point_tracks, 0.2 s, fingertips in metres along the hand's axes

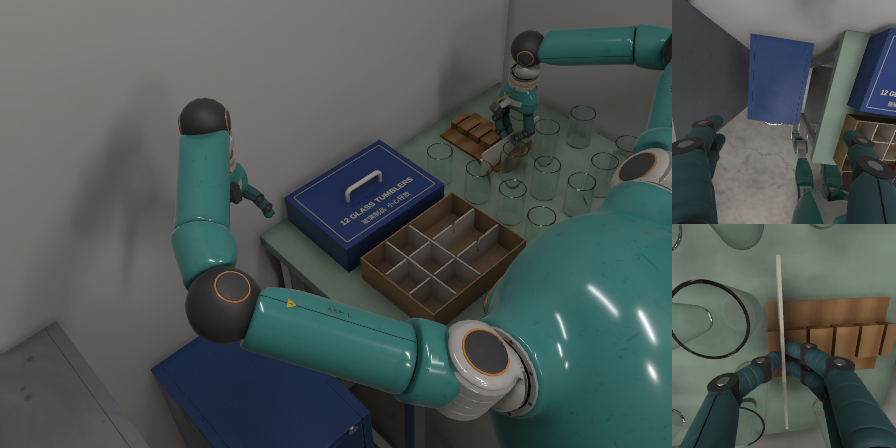R 393 -198 1690, 2 65 76, -65 -57 51, 1, tips 0 -10 146, 12 8 147, -12 8 147. L -168 18 1248, 8 69 72, 70 -55 45, 126, tips 0 75 145, 12 -74 147, -12 -74 147. Base. Camera 1968, -8 -69 -72
0: (519.0, 92.6, 1.599)
1: (513.9, 137.0, 1.684)
2: (506.8, 132.3, 1.695)
3 thumb: (0.000, -0.010, 0.146)
4 index: (0.012, 0.008, 0.147)
5 middle: (-0.012, 0.008, 0.147)
10: (219.3, 180.6, 1.162)
11: (266.1, 209.9, 1.281)
12: (198.5, 259.0, 1.215)
13 thumb: (0.000, 0.075, 0.145)
14 index: (0.012, -0.074, 0.147)
15 middle: (-0.012, -0.074, 0.147)
base: (0.000, 0.000, 0.000)

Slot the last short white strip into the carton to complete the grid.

0: (519.1, 92.7, 1.599)
1: (513.9, 137.1, 1.685)
2: (506.9, 132.5, 1.695)
3 thumb: (0.000, 0.005, 0.139)
4 index: (0.012, -0.002, 0.142)
5 middle: (-0.012, -0.003, 0.142)
10: (219.3, 180.6, 1.162)
11: (266.1, 209.9, 1.281)
12: (198.5, 258.9, 1.215)
